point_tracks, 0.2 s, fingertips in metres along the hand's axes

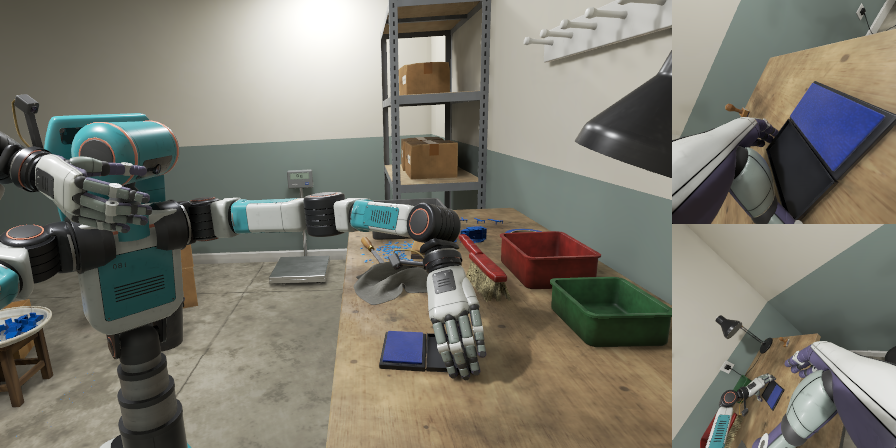R -289 -57 655, 88 4 48, 40 48 -78, 93, tips 15 -10 122, 21 103 119, 4 105 123, -13 105 119, -28 101 98. L 200 210 729, 34 93 16, 25 -25 94, 93, tips 15 21 116, 21 -116 111, 4 -117 116, -13 -118 112, -28 -112 90. Camera 391, -5 -97 -24
0: (41.7, 177.2, 0.598)
1: (136.7, 169.9, 0.699)
2: (141.1, 201.4, 0.611)
3 thumb: (0.015, -0.010, 0.122)
4 index: (0.021, 0.103, 0.119)
5 middle: (0.004, 0.105, 0.123)
6 ring: (-0.013, 0.105, 0.119)
7 little: (-0.028, 0.101, 0.098)
10: (434.3, 284.9, 0.710)
11: (456.4, 334.4, 0.782)
12: (457.1, 370.4, 0.676)
13 thumb: (0.015, 0.021, 0.116)
14 index: (0.021, -0.116, 0.111)
15 middle: (0.004, -0.117, 0.116)
16 ring: (-0.013, -0.118, 0.112)
17 little: (-0.028, -0.112, 0.090)

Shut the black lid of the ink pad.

0: (40.6, 178.0, 0.595)
1: (136.2, 170.5, 0.696)
2: (140.4, 202.4, 0.608)
10: (435.0, 286.8, 0.707)
11: (456.5, 337.4, 0.777)
12: (457.1, 373.1, 0.671)
13 thumb: (0.016, 0.016, 0.119)
14 index: (0.021, -0.110, 0.115)
15 middle: (0.004, -0.111, 0.120)
16 ring: (-0.013, -0.113, 0.116)
17 little: (-0.028, -0.108, 0.094)
